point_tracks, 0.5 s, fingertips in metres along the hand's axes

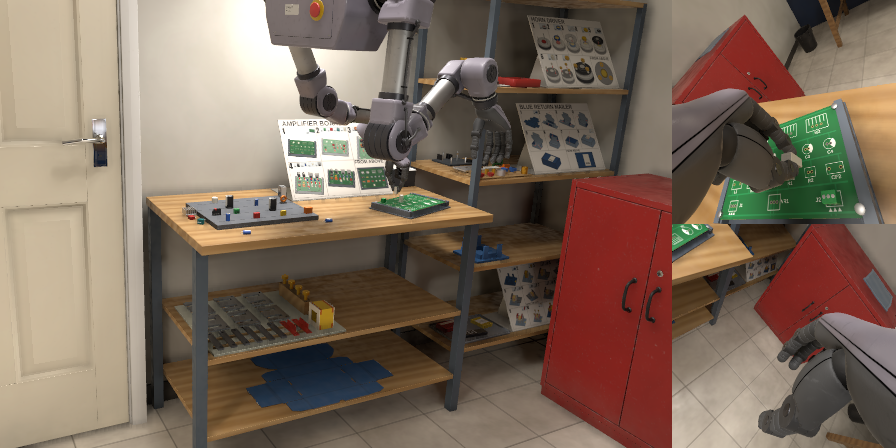R 386 -180 1749, -17 98 9, 68 5 73, 60, tips 15 9 125, 24 84 126, 5 84 125, -14 85 122, -36 84 110. L 208 -125 2267, -1 97 26, -94 -9 33, 0, tips 15 -37 124, 21 -55 126, 5 -45 63, -12 -43 56, -28 -40 51. Base. Camera 564, 6 -96 -27
0: (489.9, 109.4, 1.739)
1: (473.4, 152.9, 1.720)
2: (489.2, 156.7, 1.778)
3 thumb: (0.015, 0.009, 0.125)
4 index: (0.024, 0.084, 0.126)
5 middle: (0.005, 0.084, 0.125)
6 ring: (-0.014, 0.085, 0.122)
7 little: (-0.036, 0.084, 0.110)
10: (396.9, 151.4, 2.236)
11: (393.0, 186.1, 2.271)
12: (398.7, 186.5, 2.264)
13 thumb: (0.015, -0.037, 0.124)
14 index: (0.021, -0.055, 0.126)
15 middle: (0.005, -0.045, 0.063)
16 ring: (-0.012, -0.043, 0.056)
17 little: (-0.028, -0.040, 0.051)
base: (0.000, 0.000, 0.000)

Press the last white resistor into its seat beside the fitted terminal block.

0: (489.7, 109.3, 1.740)
1: (473.3, 152.8, 1.721)
2: (489.1, 156.6, 1.779)
6 ring: (-0.015, 0.086, 0.122)
10: (396.4, 159.0, 2.243)
11: (392.5, 193.4, 2.278)
12: (398.1, 193.9, 2.272)
13 thumb: (0.021, -0.058, 0.116)
14 index: (0.019, -0.035, 0.116)
